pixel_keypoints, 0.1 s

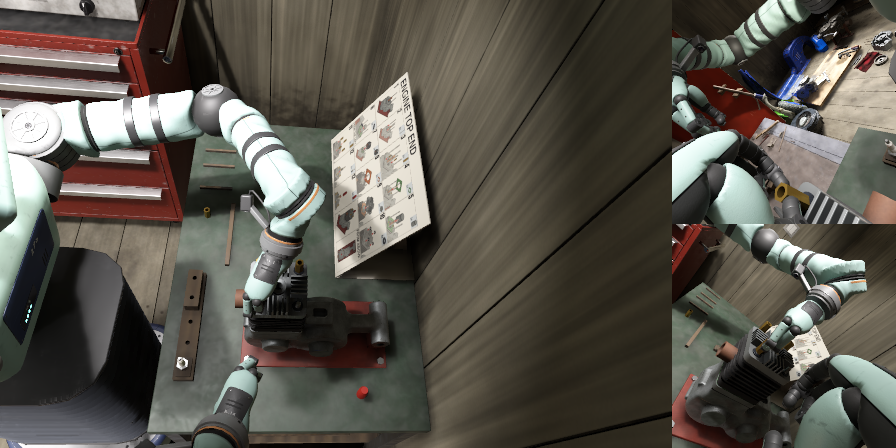R -132 240 678, -6 34 94, 37 -87 33, 14, tips 14 20 91, 14 58 92, 6 36 62. L -129 129 787, -15 55 82, 31 -76 57, 3, tips 15 -28 90, 15 -49 92, 5 -37 53. Base. Camera 1797, 13 -51 -85

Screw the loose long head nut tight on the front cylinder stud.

R395747500402763501411733499t500500500i500500500m500500500 L423565499425610497417620502t500493496i501509495m500500500 B500500500
